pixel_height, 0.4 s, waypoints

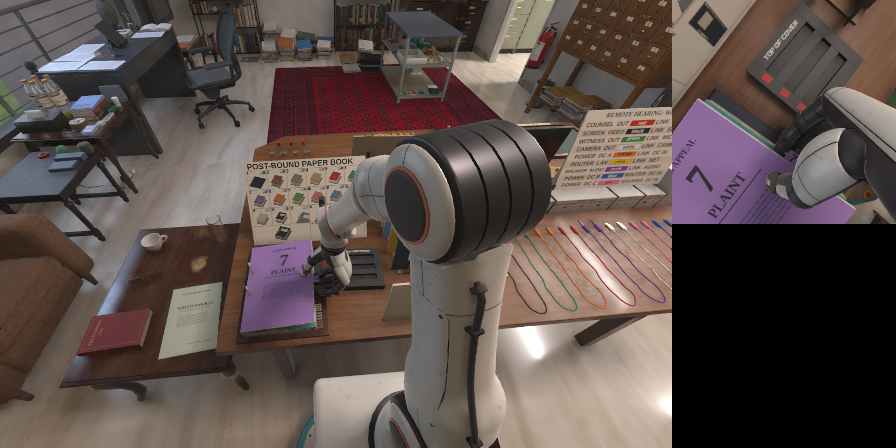R -76 735 466, -67 74 -2, 73 67 14, 23, tips 21 45 177, 29 90 178, 6 89 178, -18 89 173, -39 91 155. Base. Camera 802, 0 73 68, 100 0 0

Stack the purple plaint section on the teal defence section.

R323266096501490494495t500502500i501497499m500499500r500496500l500498500 B500500500
